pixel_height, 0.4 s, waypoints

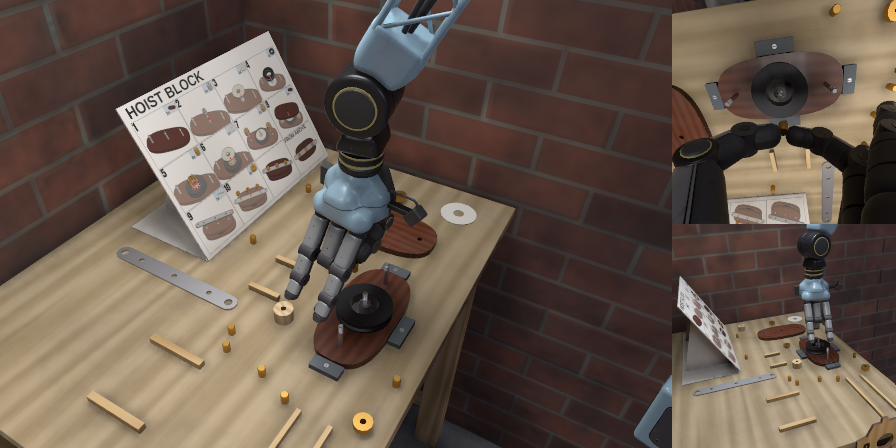R 36 575 621, -1 100 1, -65 0 -76, 4, tips 0 -15 158, 30 109 170, 0 12 160, -30 102 174. Camera 688, 1 63 78, 100 -2 0

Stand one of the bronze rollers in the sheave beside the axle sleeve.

R373296058499500498496t500505497i500500500m500492496r500506496
